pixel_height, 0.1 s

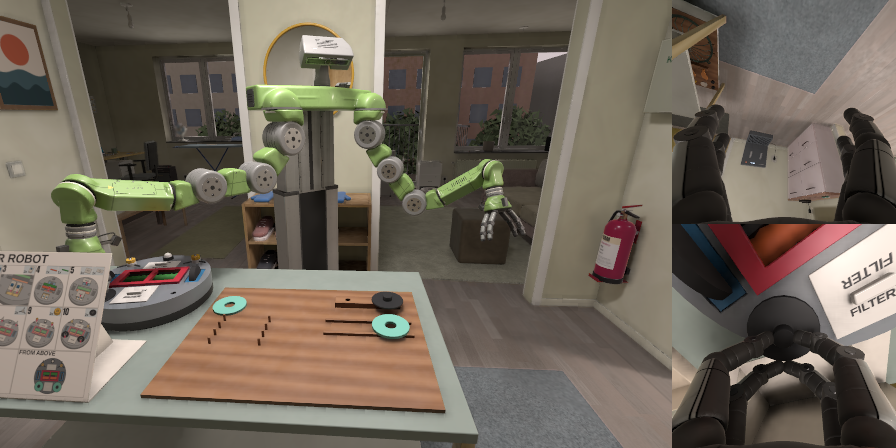R -631 416 730, -6 99 -12, 91 1 -40, 18, tips 18 -17 146, 18 17 146, -18 5 142, -18 -7 142. L 619 432 1153, 13 90 -42, 96 0 29, 126, tips 18 74 147, 18 -74 147, -18 -74 147, -18 74 147. Base. Camera 506, 0 31 95, 100 1 0

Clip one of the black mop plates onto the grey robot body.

R086290097499500500485t500512496i500485494m500496498r500504498 L502234074500500500500 B500500500
